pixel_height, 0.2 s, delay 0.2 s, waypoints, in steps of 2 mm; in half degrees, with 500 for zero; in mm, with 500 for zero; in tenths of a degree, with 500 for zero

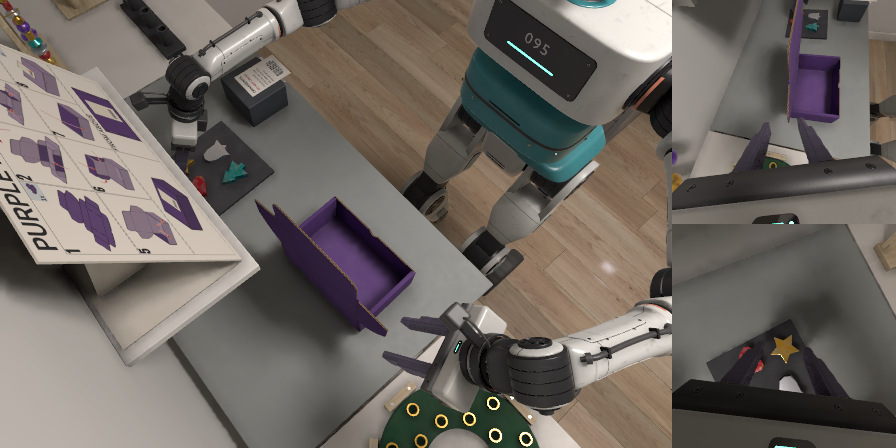R -357 913 582, -34 94 -5, -13 1 99, 73. L 100 750 140, -46 84 29, 51 -2 86, 50. Base. Camera 1767, 0 91 41, 100 0 0

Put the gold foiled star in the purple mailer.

R181163413500499500495 L401340509500500500500 B500500500
